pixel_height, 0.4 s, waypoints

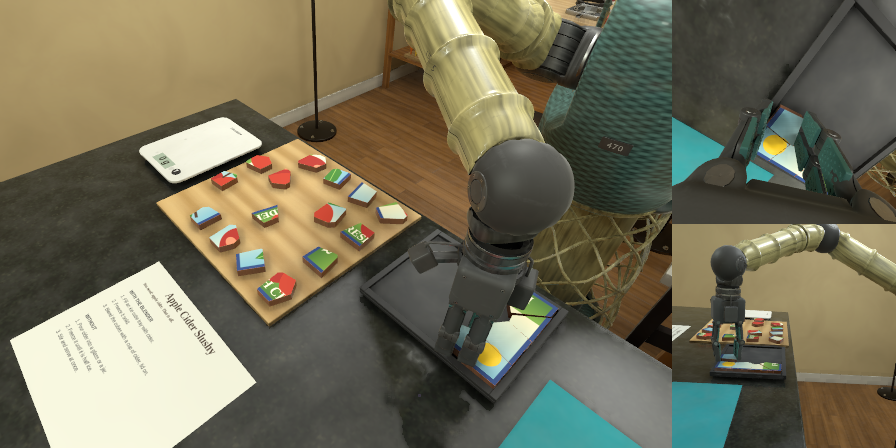R 165 459 295, -1 100 -1, 46 1 89, 41. Camera 505, 0 68 73, 100 0 0

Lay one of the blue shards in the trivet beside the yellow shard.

R464336044501499500496
